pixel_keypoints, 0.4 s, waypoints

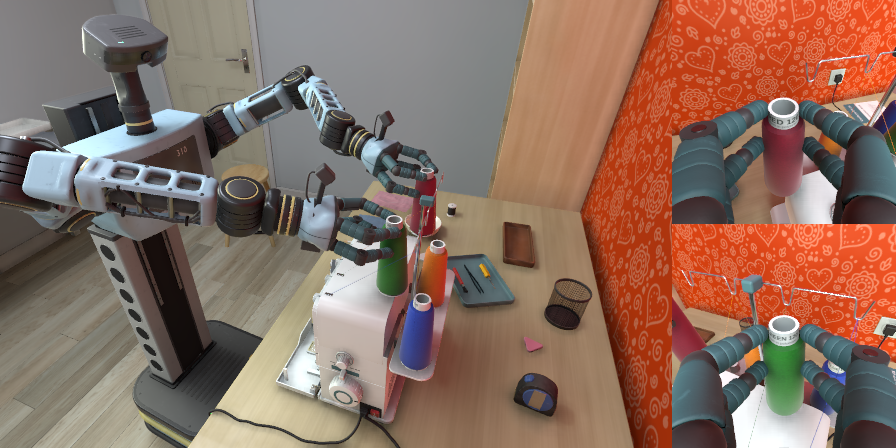R 76 15 594, 97 18 15, 3 55 -84, 26, tips 19 -21 130, 19 21 131, -19 23 131, -19 -22 131. L 168 -85 750, 75 53 -39, -64 44 -63, 23, tips 19 19 130, 19 -20 131, -19 -25 131, -19 24 131. Base. Camera 743, -3 -84 -55

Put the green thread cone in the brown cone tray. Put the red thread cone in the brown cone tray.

R429443618498461592497474618t500515495i500476490m500476490r500524490 L497366558537406572544399559t500485494i500524490m500526490r500474490 B500500500
